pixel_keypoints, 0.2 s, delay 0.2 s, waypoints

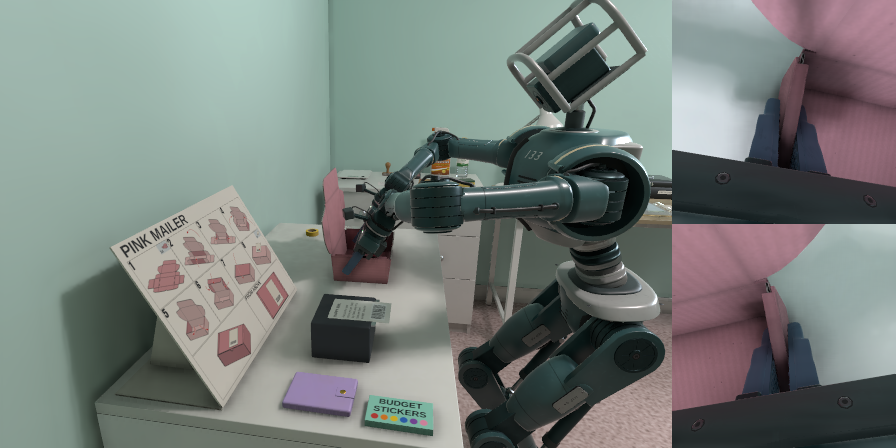R 66 45 1312, -54 77 34, 17 -30 94, 9. L 31 114 1106, -52 77 36, 17 -32 93, 9. Base. Camera 483, -1 -95 -30

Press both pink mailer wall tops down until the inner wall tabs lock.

R542480505520528501521522508 L536512500512560504509570496 B500500500
